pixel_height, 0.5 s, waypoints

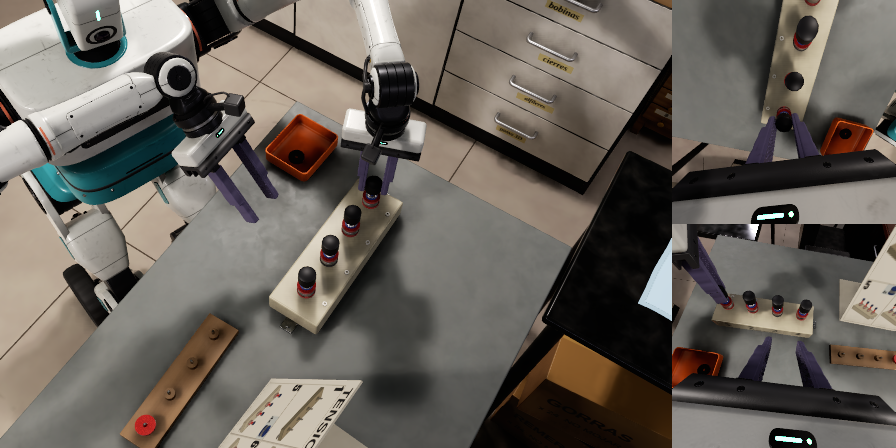R -64 979 616, 49 82 -30, -53 0 -85, 46. L 132 1026 694, 0 100 0, -98 0 18, 29. Base. Camera 1135, 5 86 51, 100 -6 0

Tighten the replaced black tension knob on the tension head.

L373183110500585500490 B500500500
